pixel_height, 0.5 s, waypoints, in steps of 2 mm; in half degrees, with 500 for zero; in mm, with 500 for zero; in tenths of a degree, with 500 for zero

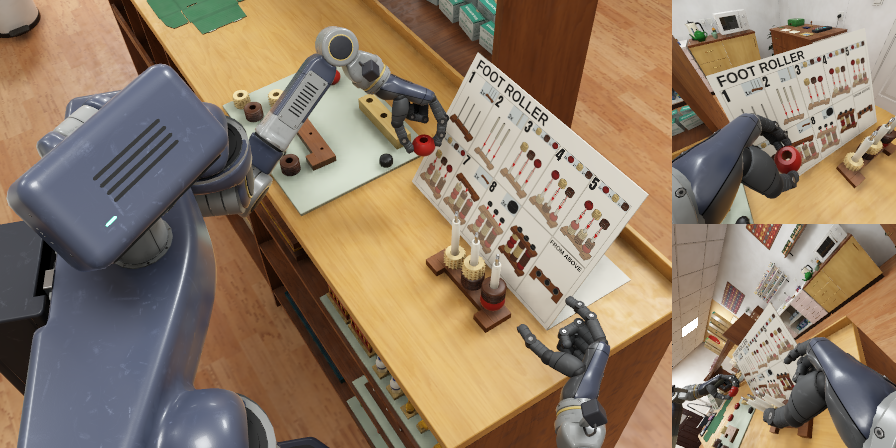R 226 950 557, -49 1 87, 87 0 49, 50, tips 15 3 124, 15 91 125, 6 44 75, -10 40 66, -21 39 60. L 67 949 941, 15 87 -47, -96 1 -29, 36, tips 15 -21 124, 24 -71 125, 7 -72 126, -10 -43 56, -22 -42 51. Base. Camera 1972, -8 78 62, 100 10 0

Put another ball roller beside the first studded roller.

R549317511m500500500r500500500l501500499 L459185523500553500485t502480495i498510498m500511497r500500500l500500499 B500500500
